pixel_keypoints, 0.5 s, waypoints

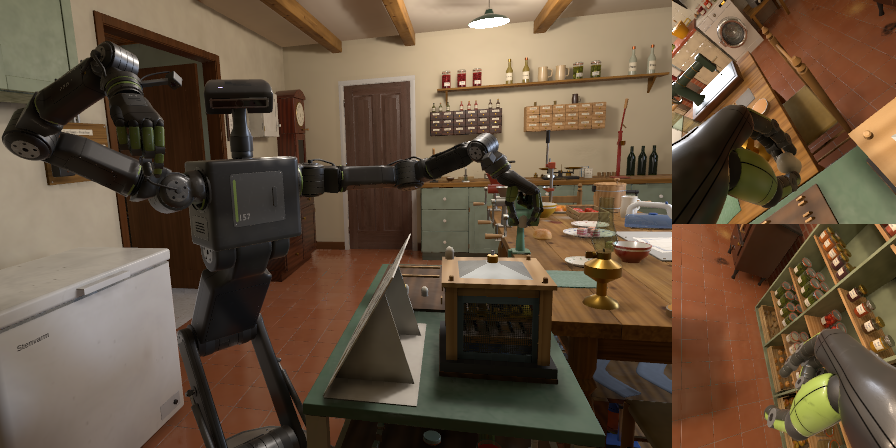R -327 -97 804, 4 98 17, 62 11 -78, 22, tips 15 21 124, 15 72 125, 6 43 74, -10 40 66, -21 39 60. L 497 -10 1204, 4 98 17, -94 -2 34, 15, tips 15 -33 124, 24 -63 125, 7 -62 125, -11 -43 56, -22 -42 51. Base. Camera 514, -4 -98 -17

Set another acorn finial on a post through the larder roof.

R308315498313418495319419500t500500500i500500500m500500500r500500500l500500500 L685426498680493497688493501t501492498i499504499m500504499r500500500l500500500 B590396549
